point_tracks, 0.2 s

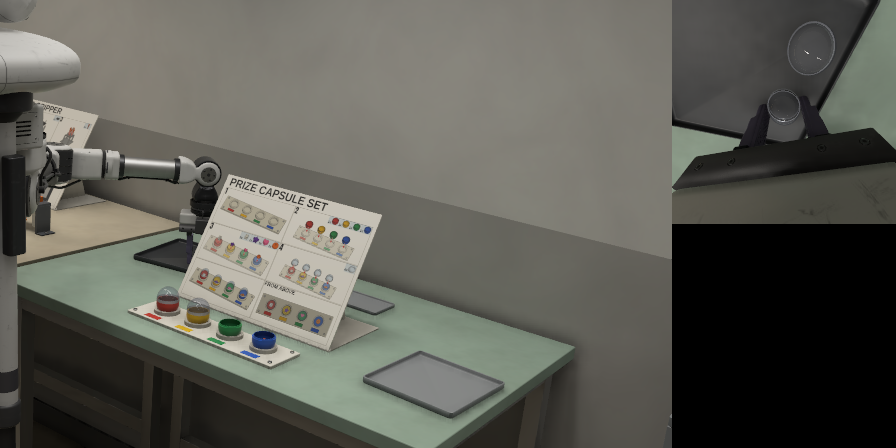R -336 88 2362, -10 96 26, 99 8 9, 43. Base. Camera 1610, 10 -96 -26
0: (202.6, 211.7, 2.331)
1: (186.7, 257.4, 2.359)
2: (212.2, 259.3, 2.365)
base: (0.000, 0.000, 0.000)

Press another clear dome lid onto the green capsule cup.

0: (202.3, 202.8, 2.323)
1: (187.2, 248.8, 2.351)
2: (211.2, 250.6, 2.356)
